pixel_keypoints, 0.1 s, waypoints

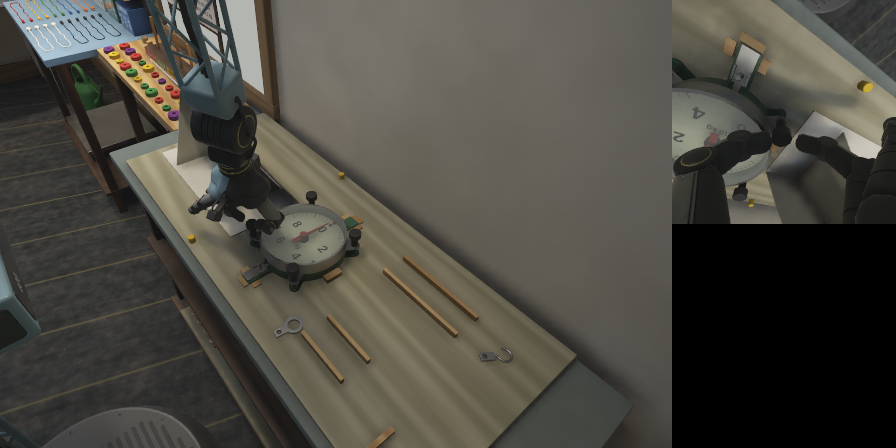R -186 -3 936, -1 58 82, -90 -35 24, 28, tips 0 -27 158, 30 124 157, 0 24 161, -30 122 160. Camera 722, 1 -72 -69

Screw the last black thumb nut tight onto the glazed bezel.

R410441500427497506402493491t500500500i500499501m500500500r500505496
